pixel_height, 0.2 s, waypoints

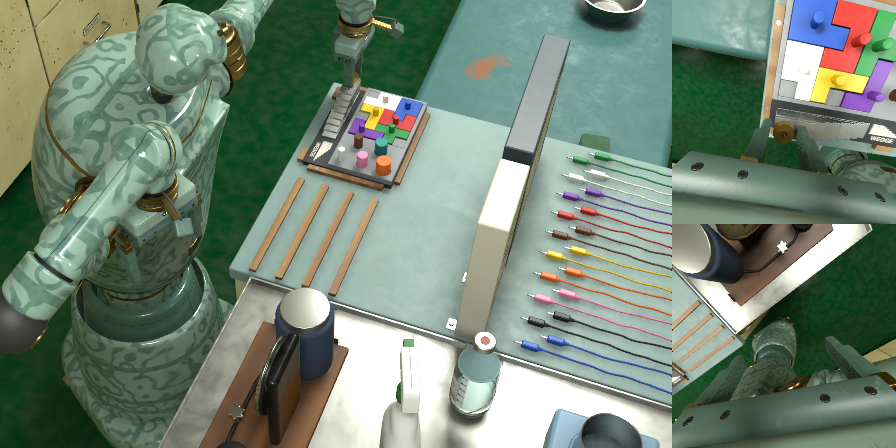R -232 1093 893, 0 100 0, -68 0 -74, 110. L 66 1292 1544, 0 100 0, -39 0 -92, 35. Base. Camera 1359, 2 75 66, 100 -2 0

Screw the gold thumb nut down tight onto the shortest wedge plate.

R164249267501499500500 L352074068500500500468 B500500500
